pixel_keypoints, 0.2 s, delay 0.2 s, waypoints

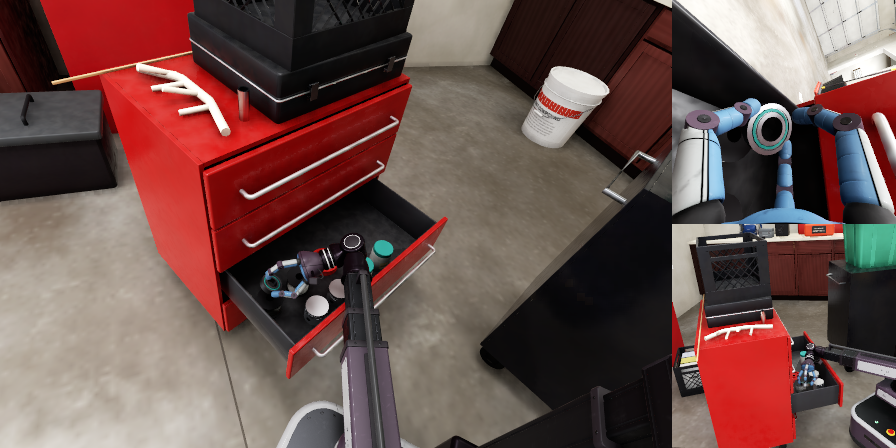R -180 155 1017, -94 34 -8, -35 -93 11, 49, tips 0 -39 146, 17 10 142, -33 21 147. Camera 1371, 15 -66 -73

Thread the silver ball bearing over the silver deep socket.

R477542461439581462432551461t500512497i504502502m511486497
